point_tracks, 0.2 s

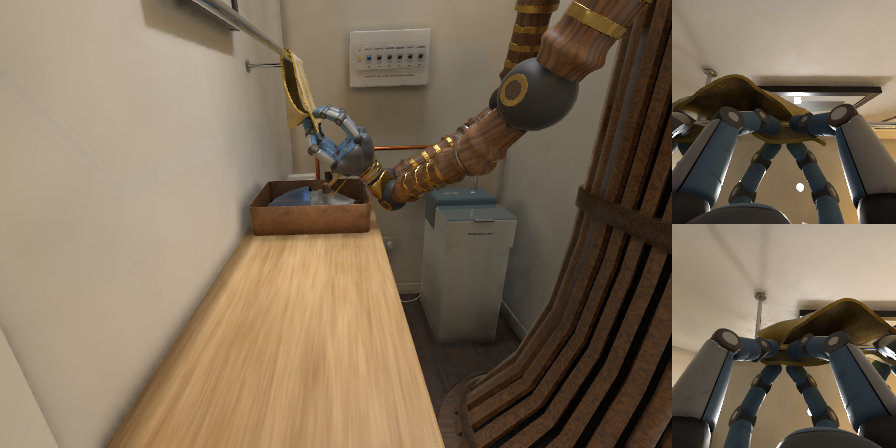R -52 -311 953, -73 -65 -24, 47 -22 -85, 20, tips 0 -22 174, 18 0 172, 0 18 171, -18 0 171. L -55 -258 820, -72 -65 -24, -50 73 -47, 22, tips 0 23 174, 19 0 172, 0 -18 172, -18 0 172. Base. Camera 1202, -3 -93 -36
0: (347.0, 142.8, 0.982)
1: (313.5, 116.5, 0.970)
2: (319.6, 109.4, 0.936)
3: (0.000, -0.022, 0.174)
4: (0.018, 0.000, 0.172)
5: (0.000, 0.018, 0.171)
6: (-0.018, 0.000, 0.171)
10: (347.9, 151.3, 0.848)
11: (307.9, 122.0, 0.810)
12: (317.0, 111.9, 0.829)
13: (0.000, 0.023, 0.174)
14: (0.019, 0.000, 0.172)
15: (0.000, -0.018, 0.172)
16: (-0.018, 0.000, 0.172)
base: (0.000, 0.000, 0.000)

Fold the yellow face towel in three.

0: (347.9, 143.0, 0.982)
1: (315.0, 116.1, 0.968)
2: (320.4, 109.9, 0.938)
3: (0.000, -0.019, 0.174)
4: (0.016, 0.000, 0.172)
5: (0.000, 0.015, 0.172)
6: (-0.015, 0.000, 0.172)
10: (348.9, 151.7, 0.849)
11: (309.8, 121.4, 0.811)
12: (317.8, 112.7, 0.828)
13: (0.000, 0.021, 0.174)
14: (0.016, 0.000, 0.172)
15: (0.000, -0.015, 0.172)
16: (-0.016, 0.000, 0.172)
